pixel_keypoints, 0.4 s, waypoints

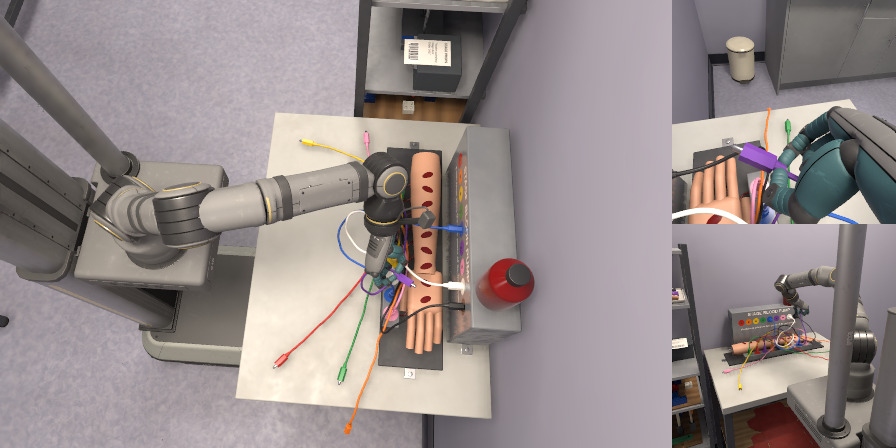R 115 98 895, 53 49 69, -66 75 -2, 0, tips 14 31 90, 16 46 91, 6 38 53. Base. Camera 1901, -1 -35 -94

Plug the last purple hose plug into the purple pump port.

R569512537592519555591538551t502511494i502491495m500499501 B500500500
